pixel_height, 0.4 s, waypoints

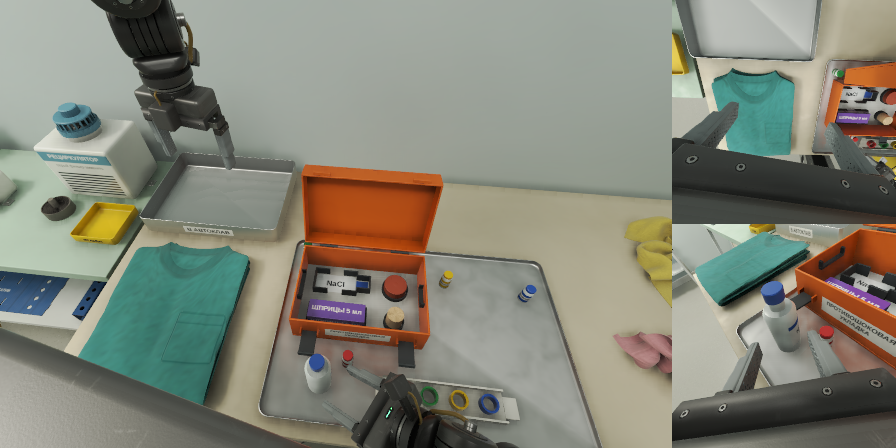R 11 607 141, -70 50 51, 59 0 80, 59. L -242 366 466, 0 100 0, 95 0 -30, 110. Base. Camera 688, 0 77 64, 100 0 0

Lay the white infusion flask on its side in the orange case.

R320375053501500500496 L198153321 B500500500
